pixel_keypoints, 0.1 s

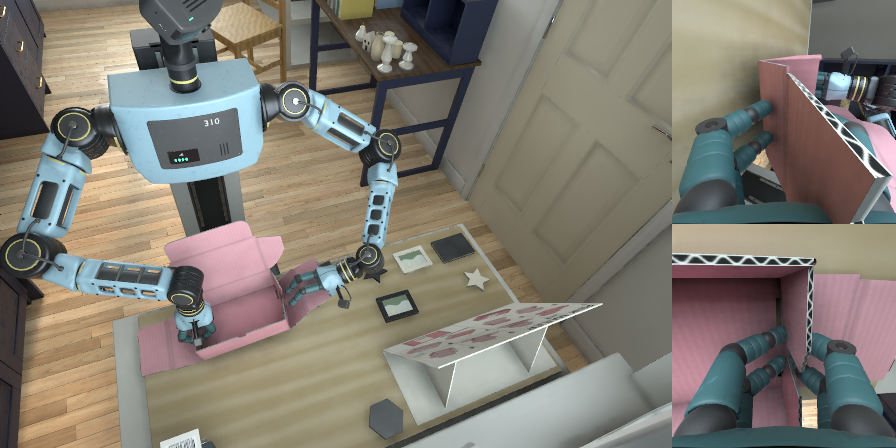R -349 277 1064, -12 65 75, -93 19 -32, 0, tips 18 -2 129, 19 9 131, -19 8 130, -19 -4 129. L -107 190 1080, -88 46 5, -31 -49 -82, 21, tips 19 17 129, 19 -20 130, -19 -20 130, -19 15 129. Base. Camera 1051, 8 -63 -77

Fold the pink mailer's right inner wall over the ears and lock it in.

R356630508367662508359665508t501525482i500458465m500461467r500536470 L509571501462590475470608503t500518501i500480501m500481501r500520502 B500500500
